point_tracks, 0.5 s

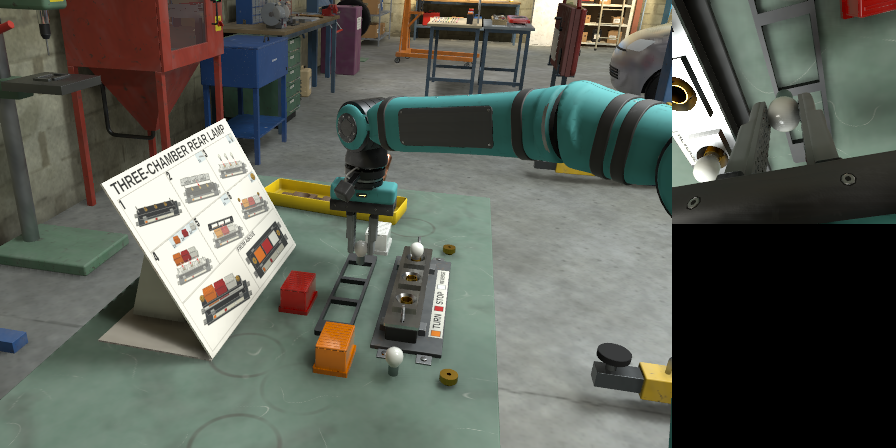R 46 40 1089, -3 92 39, -98 -11 19, 24. Camera 546, 3 -92 -39
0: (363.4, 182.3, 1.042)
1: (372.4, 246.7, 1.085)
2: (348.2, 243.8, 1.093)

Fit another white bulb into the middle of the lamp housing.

0: (417.3, 189.6, 1.004)
1: (423.0, 255.8, 1.047)
2: (400.9, 253.2, 1.054)
